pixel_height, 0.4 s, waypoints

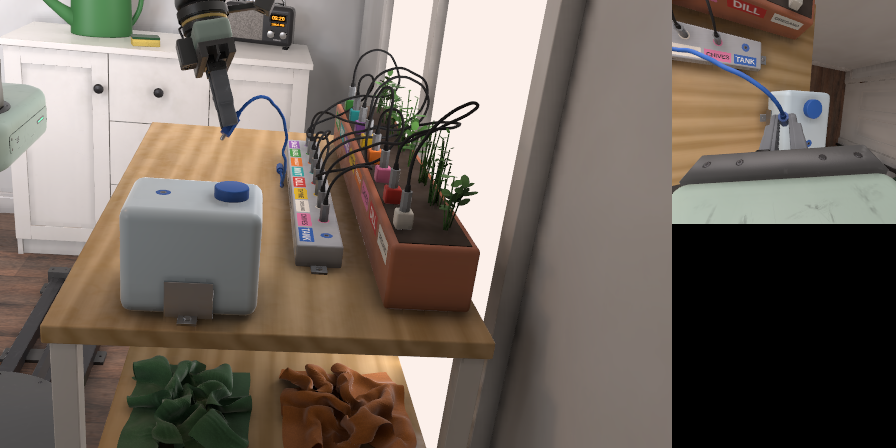R -123 256 983, 32 88 -36, 21 -44 -88, 13. Base. Camera 470, 4 37 93, 100 -10 0

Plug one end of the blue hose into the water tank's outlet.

R198121219520534465487 B500500500
